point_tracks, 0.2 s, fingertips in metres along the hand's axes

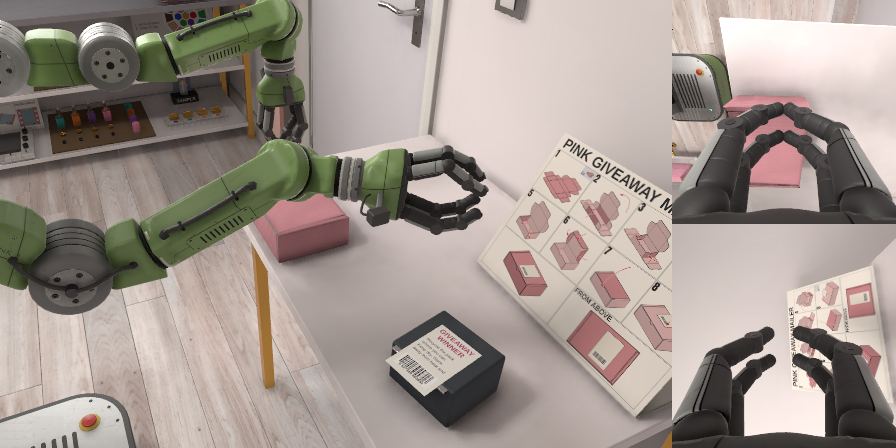R 183 -39 776, 99 13 -6, -7 81 58, 20, tips 18 -18 147, 18 18 146, -18 18 147, -18 -18 146. L -111 -172 1218, -1 83 56, 90 -24 36, 0, tips 18 6 146, 18 -7 146, -18 -6 146, -18 7 146. Base. Camera 1434, 2 -82 -58
0: (382.6, 182.4, 0.784)
1: (475.1, 180.9, 0.765)
2: (468.9, 205.9, 0.788)
3 thumb: (0.018, -0.018, 0.147)
4 index: (0.018, 0.018, 0.146)
5 middle: (-0.018, 0.018, 0.147)
6 ring: (-0.018, -0.018, 0.146)
10: (279.4, 86.4, 1.150)
11: (286.3, 140.3, 1.222)
12: (277.4, 142.1, 1.215)
13 thumb: (0.018, 0.006, 0.146)
14 index: (0.018, -0.007, 0.146)
15 middle: (-0.018, -0.006, 0.146)
16 ring: (-0.018, 0.007, 0.146)
base: (0.000, 0.000, 0.000)

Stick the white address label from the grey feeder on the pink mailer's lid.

0: (395.0, 198.6, 0.741)
1: (490.9, 177.0, 0.722)
2: (489.6, 204.1, 0.744)
4 index: (0.018, 0.018, 0.147)
10: (279.5, 86.4, 1.150)
11: (286.3, 140.3, 1.222)
12: (277.4, 142.1, 1.214)
13 thumb: (0.018, 0.004, 0.145)
14 index: (0.018, -0.003, 0.144)
15 middle: (-0.018, -0.003, 0.144)
16 ring: (-0.018, 0.003, 0.144)
